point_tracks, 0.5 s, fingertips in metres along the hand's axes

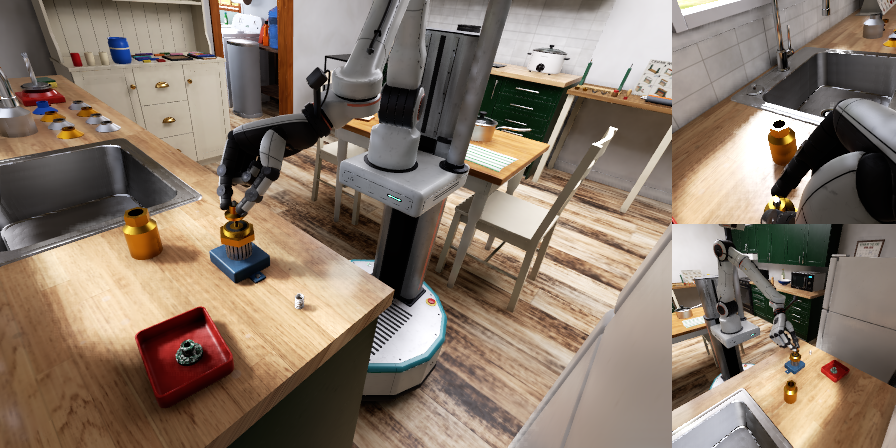R -178 -39 603, -35 93 -10, -89 -30 33, 4, tips 21 47 177, 23 80 178, 9 63 94, -14 59 84, -31 58 76. Base. Camera 449, 7 -83 -55
0: (258.8, 138.7, 0.614)
1: (239.1, 202.6, 0.599)
2: (228.3, 198.8, 0.607)
3 thumb: (0.021, 0.047, 0.177)
4 index: (0.023, 0.080, 0.178)
5 middle: (0.009, 0.063, 0.094)
6 ring: (-0.014, 0.059, 0.084)
7 little: (-0.031, 0.058, 0.076)
base: (0.000, 0.000, 0.000)

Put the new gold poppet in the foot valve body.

0: (259.1, 149.6, 0.626)
1: (239.2, 212.4, 0.610)
2: (229.6, 208.9, 0.618)
5 middle: (0.009, 0.063, 0.095)
7 little: (-0.030, 0.058, 0.076)
